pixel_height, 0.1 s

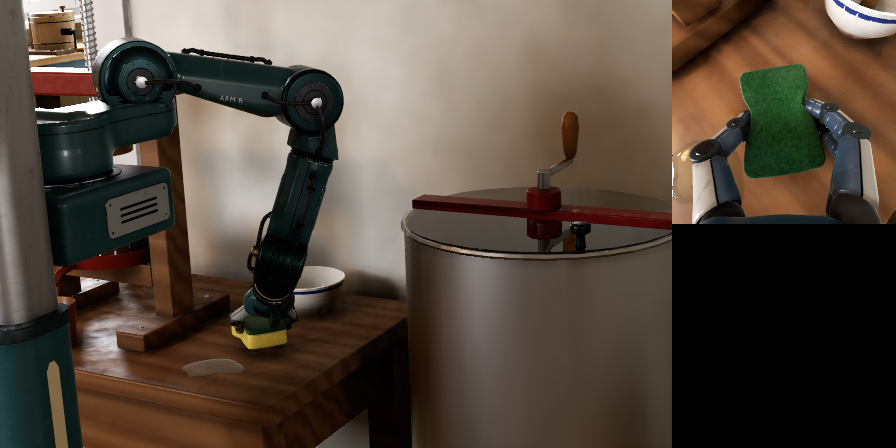R -149 584 1697, -21 67 71, 96 0 29, 45, tips 0 -33 122, 10 24 123, -10 27 124. Camera 626, -1 24 97, 100 5 0

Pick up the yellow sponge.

R253328047500501500486t500503500i500497500m500496500
